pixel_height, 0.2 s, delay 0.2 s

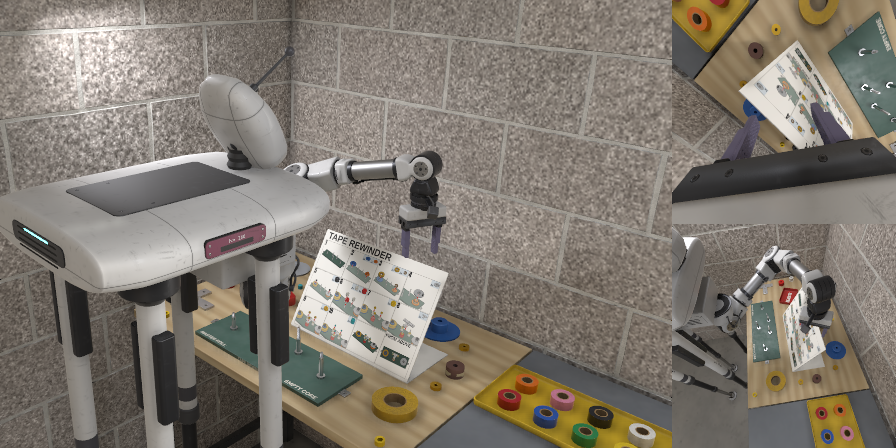R 238 675 1567, 1 100 -1, -93 1 -37, 72. Base. Camera 996, 1 36 93, 100 -3 0

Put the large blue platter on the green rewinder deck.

R406235320500471500500 B500500500
